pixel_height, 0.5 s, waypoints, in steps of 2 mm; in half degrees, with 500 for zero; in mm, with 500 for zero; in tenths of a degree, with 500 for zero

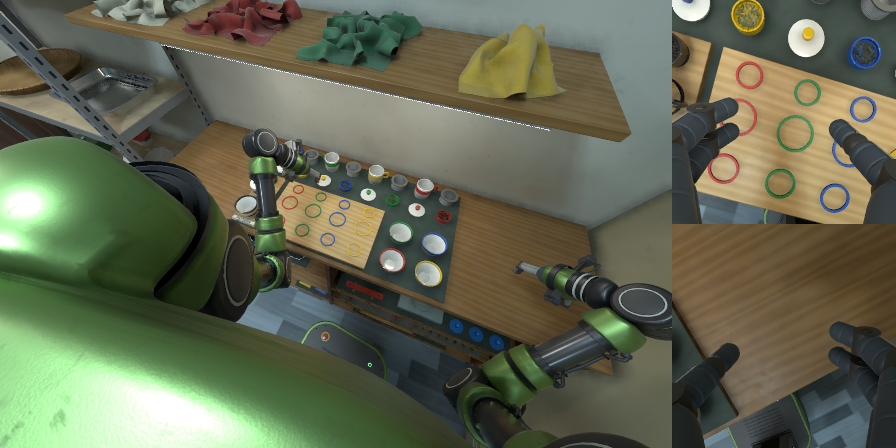R 546 612 177, 27 93 26, 68 0 -73, 75, tips 0 -47 146, 12 45 147, -12 45 147. L -117 610 557, 7 93 37, 98 0 -19, 76, tips 0 47 146, 12 -45 147, -12 -45 147. Base. Camera 1630, 0 86 51, 100 0 0

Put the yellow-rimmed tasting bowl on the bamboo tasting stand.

R534281510500500500501t500500500i500501500m500501500 L302177510500500500501t500500500i500500500m500500500 B519629547
